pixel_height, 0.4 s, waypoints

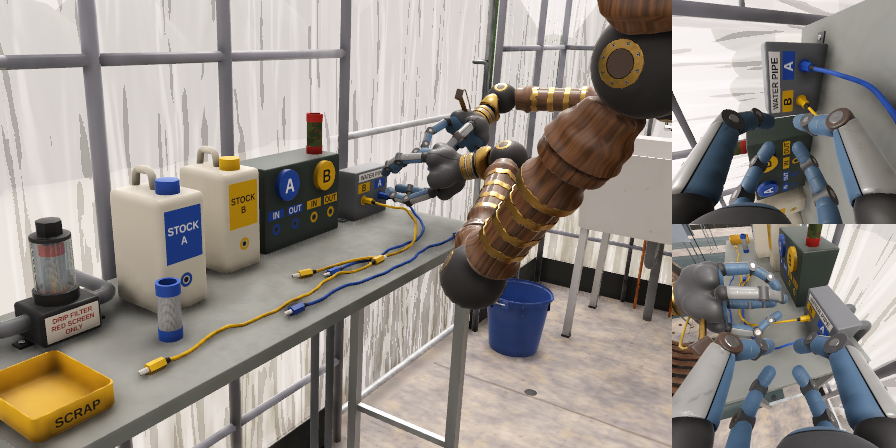R 266 318 1634, -67 53 -52, -14 60 79, 43, tips 0 -31 179, 32 0 179, 1 31 178, -31 0 179. L 148 342 1513, -81 29 50, 54 69 48, 45, tips 0 32 179, 32 0 179, 0 -32 179, -32 0 179. Base. Camera 462, 1 29 96, 100 -2 0

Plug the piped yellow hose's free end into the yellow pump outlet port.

R416176130534487496501t500499500i500500500m500500500r500500500 L362199097471518460501t500500500i500500500m500499500r500500499 B500500500
